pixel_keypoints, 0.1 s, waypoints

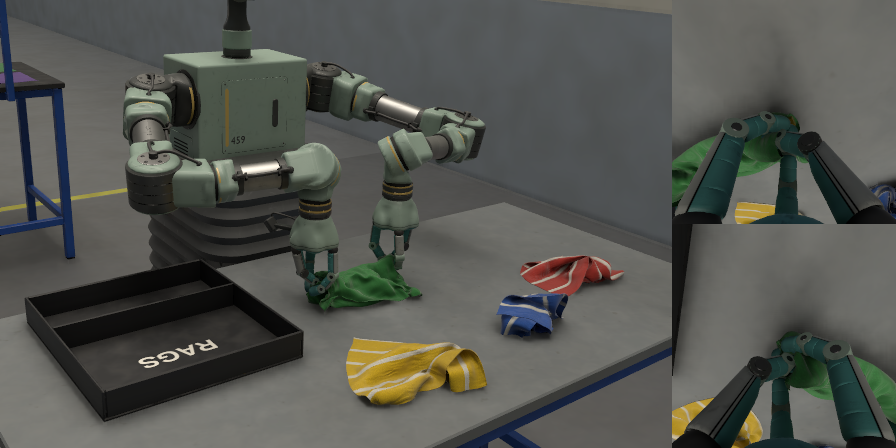R -44 124 1481, -4 94 34, 81 -17 57, 9, tips 0 21 133, 10 0 140, -6 -3 140. L 114 86 1597, -4 94 34, 80 -18 57, 6, tips 0 -21 132, 5 2 139, -5 4 137. Base. Camera 655, 4 -94 -34

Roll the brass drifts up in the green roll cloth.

R478502499468595498483589500t500499500i484497490m518496487 L560474499562555499549559497t500501501i485504490m512499494 B500500500
